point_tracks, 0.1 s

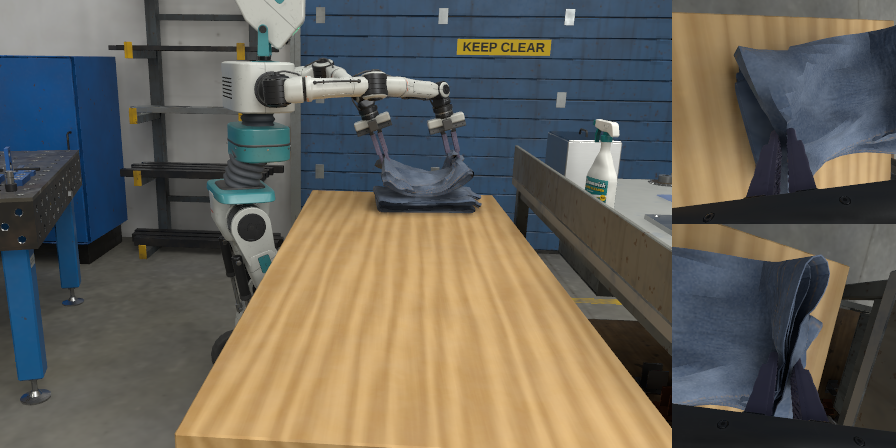R 431 -227 2252, 27 93 24, 96 -25 -10, 17. L 179 -227 2251, 34 91 24, 94 -32 -12, 9. Base. Camera 517, 1 -97 -26
0: (446.5, 128.0, 2.224)
1: (448.9, 161.5, 2.254)
2: (458.9, 158.9, 2.251)
10: (373.9, 128.8, 2.223)
11: (388.3, 158.9, 2.249)
12: (380.8, 161.5, 2.253)
base: (0.000, 0.000, 0.000)

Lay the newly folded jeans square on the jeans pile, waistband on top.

0: (447.3, 129.3, 2.221)
1: (452.2, 162.2, 2.252)
2: (460.3, 159.6, 2.250)
10: (376.0, 130.1, 2.211)
11: (390.0, 160.5, 2.239)
12: (383.5, 162.8, 2.241)
